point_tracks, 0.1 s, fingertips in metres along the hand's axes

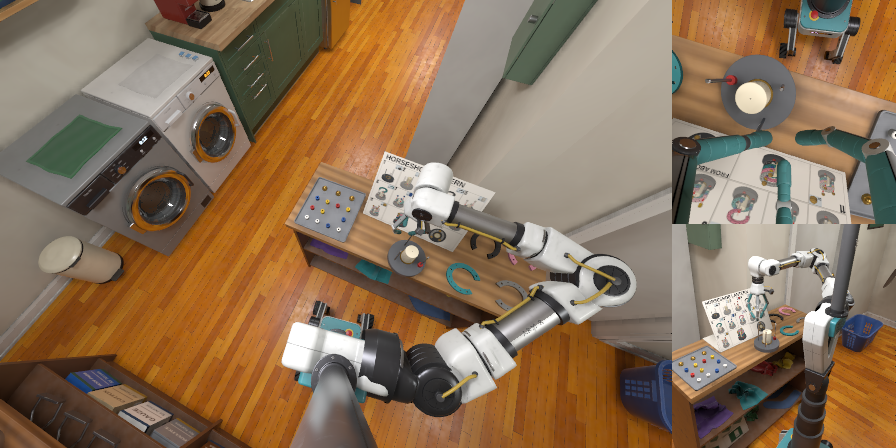R 245 20 869, 1 42 91, -79 -55 27, 28, tips 0 -21 200, 18 10 199, -18 10 200. Base. Camera 1009, -1 -42 -91
0: (413.5, 213.1, 0.761)
1: (410.1, 232.4, 0.863)
2: (398.4, 224.9, 0.876)
3 thumb: (0.000, -0.021, 0.200)
4 index: (0.018, 0.010, 0.199)
5 middle: (-0.018, 0.010, 0.200)
base: (0.000, 0.000, 0.000)

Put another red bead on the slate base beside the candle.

0: (391.8, 201.3, 0.795)
1: (390.8, 221.0, 0.898)
2: (379.9, 214.0, 0.911)
4 index: (0.017, 0.010, 0.199)
5 middle: (-0.017, 0.010, 0.200)
